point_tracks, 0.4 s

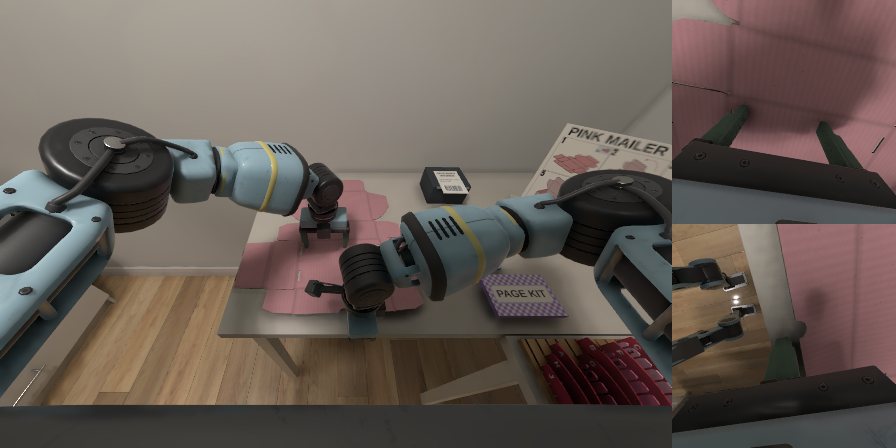R 43 216 484, 0 68 74, -3 -74 68, 0. L -29 54 627, 0 65 76, 100 -1 0, 96. Base. Head 0 48. Camera 516, 0 -67 -74
0: (359.5, 299.1, 0.396)
1: (355.5, 327.6, 0.477)
2: (354.6, 318.0, 0.491)
10: (322.7, 212.6, 0.537)
11: (345.3, 242.0, 0.627)
12: (303.8, 242.3, 0.627)
base: (0.000, 0.000, 0.000)
head: (-0.001, 0.837)

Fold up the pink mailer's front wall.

0: (358.3, 291.5, 0.407)
1: (354.6, 320.6, 0.489)
2: (353.7, 311.5, 0.502)
10: (322.0, 218.3, 0.549)
11: (345.2, 246.6, 0.638)
12: (304.5, 247.1, 0.639)
